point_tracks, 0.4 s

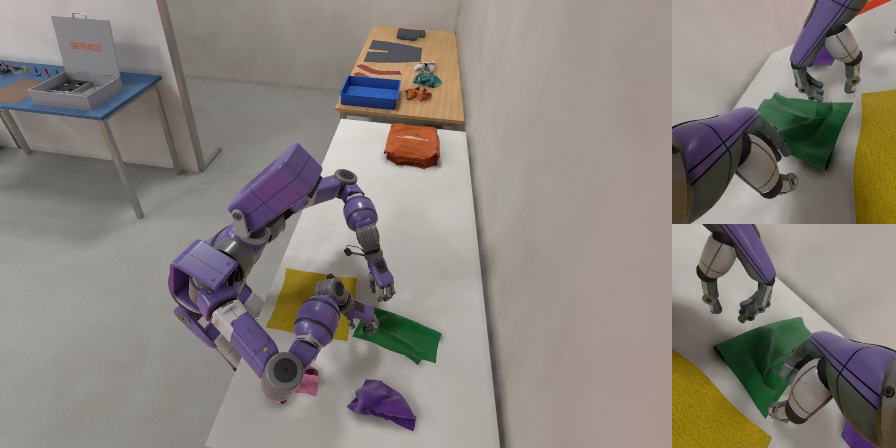R 81 337 1298, -3 75 66, 100 3 1, 35, tips 15 22 125, 21 72 125, 4 72 125, -12 71 121. L 146 249 1392, -2 75 66, -53 -57 63, 25, tips 15 -28 123, 21 -67 125, 4 -69 125, -12 -69 122. Base. Camera 1956, 2 -75 -66
0: (362.2, 302.3, 1.219)
1: (351.3, 324.5, 1.298)
2: (367.8, 325.0, 1.298)
3: (0.015, 0.022, 0.125)
4: (0.021, 0.072, 0.125)
5: (0.004, 0.072, 0.125)
6: (-0.012, 0.071, 0.121)
10: (379.6, 270.4, 1.313)
11: (372.5, 288.8, 1.406)
12: (380.2, 297.5, 1.378)
13: (0.015, -0.028, 0.123)
14: (0.021, -0.067, 0.125)
15: (0.004, -0.069, 0.125)
16: (-0.012, -0.069, 0.122)
base: (0.000, 0.000, 0.000)

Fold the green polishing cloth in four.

0: (361.6, 303.5, 1.220)
1: (348.5, 325.2, 1.297)
2: (365.0, 326.3, 1.300)
3: (0.015, 0.021, 0.124)
5: (0.004, 0.071, 0.125)
6: (-0.012, 0.072, 0.121)
10: (393.6, 276.3, 1.274)
11: (385.6, 294.6, 1.368)
12: (393.6, 304.5, 1.337)
13: (0.015, -0.025, 0.124)
14: (0.021, -0.068, 0.126)
15: (0.004, -0.069, 0.126)
